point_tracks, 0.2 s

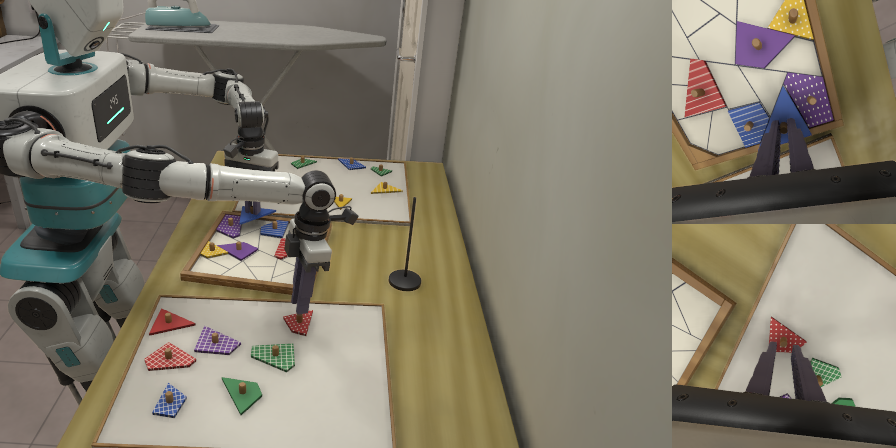R -74 163 1230, -15 87 46, 34 48 -81, 24. L -219 -42 1565, -4 86 50, -95 -20 26, 12. Base. Camera 832, 4 -86 -51
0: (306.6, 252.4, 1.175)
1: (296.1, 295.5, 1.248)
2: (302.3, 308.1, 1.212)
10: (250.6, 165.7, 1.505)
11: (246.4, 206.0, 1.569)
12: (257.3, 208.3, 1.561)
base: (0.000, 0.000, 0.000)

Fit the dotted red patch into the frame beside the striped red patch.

0: (306.1, 256.5, 1.181)
1: (295.8, 299.1, 1.254)
2: (301.9, 311.7, 1.219)
10: (250.9, 170.9, 1.513)
11: (248.7, 211.2, 1.576)
12: (255.6, 212.7, 1.571)
